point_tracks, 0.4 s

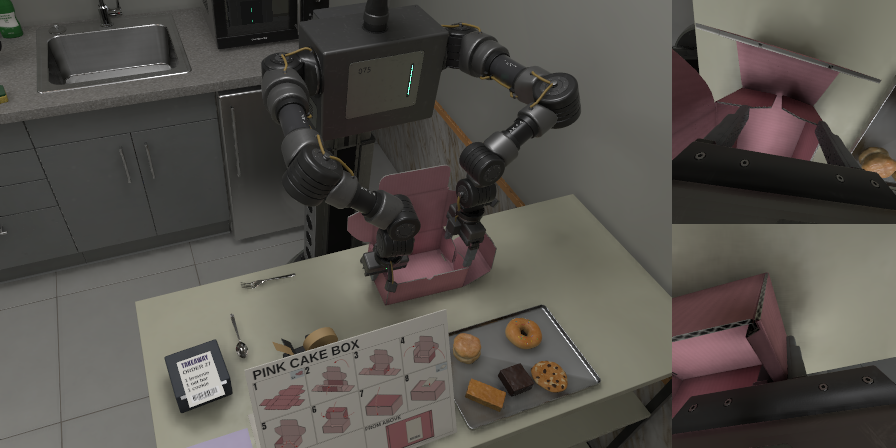R 110 137 1501, -14 46 88, -95 19 -25, 9. L 325 65 1497, -5 70 72, 34 69 -64, 92. Base. Camera 1194, 5 -70 -71
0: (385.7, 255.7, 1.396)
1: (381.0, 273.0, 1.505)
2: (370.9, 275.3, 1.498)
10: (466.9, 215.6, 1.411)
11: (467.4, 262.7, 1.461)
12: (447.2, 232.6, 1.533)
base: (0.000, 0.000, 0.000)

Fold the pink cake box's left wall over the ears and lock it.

0: (385.4, 257.4, 1.401)
1: (380.6, 274.6, 1.509)
2: (370.9, 276.8, 1.502)
10: (466.7, 216.7, 1.415)
11: (467.1, 263.7, 1.465)
12: (446.9, 233.5, 1.537)
